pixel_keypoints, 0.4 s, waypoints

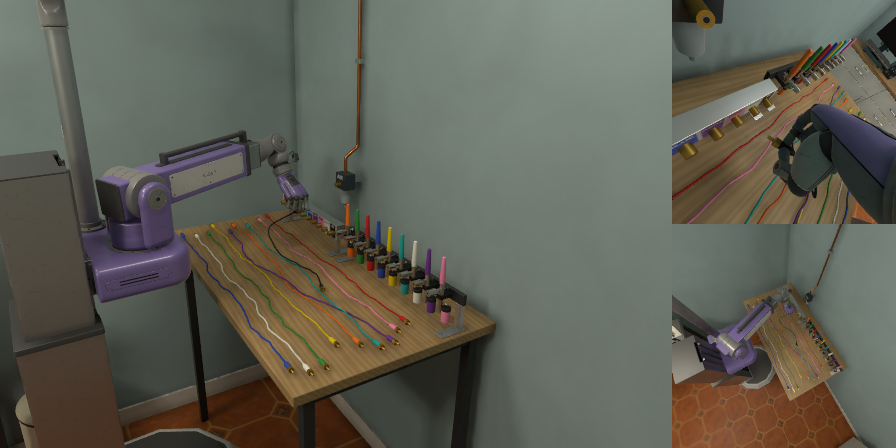R -131 -35 1746, -11 87 49, 72 41 -56, 0, tips 18 40 104, 19 59 103, 7 33 70, -8 29 64, -17 31 57. Base. Camera 742, 0 -93 -36

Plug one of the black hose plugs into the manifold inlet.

R478468482475514487477519485t504524479i505479484m500500500r500500498l501500501 B500500500
